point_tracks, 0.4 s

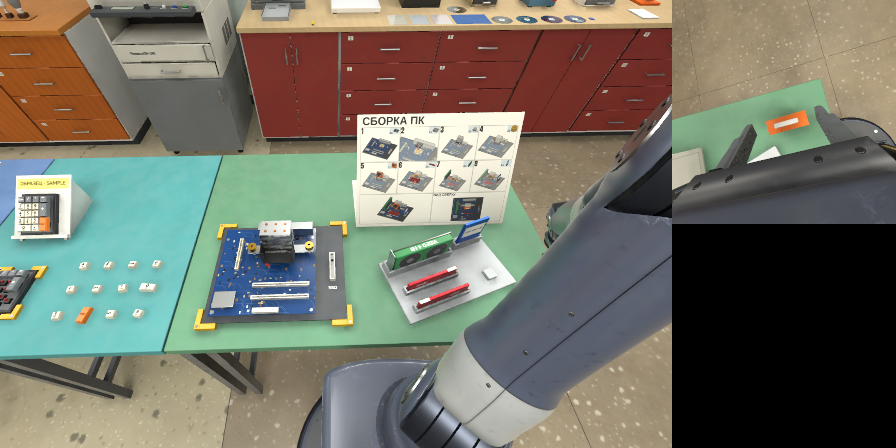R 491 113 639, 48 52 71, 5 79 -61, 86. Base. Head 0 52. Camera 689, 0 -62 -79
0: (571.5, 250.4, 0.554)
1: (554.7, 254.9, 0.672)
2: (581.1, 299.9, 0.607)
base: (0.000, 0.000, 0.000)
head: (-0.002, 0.907)

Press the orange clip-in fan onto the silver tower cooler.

0: (569.5, 251.1, 0.557)
1: (553.0, 255.6, 0.675)
2: (579.5, 300.4, 0.609)
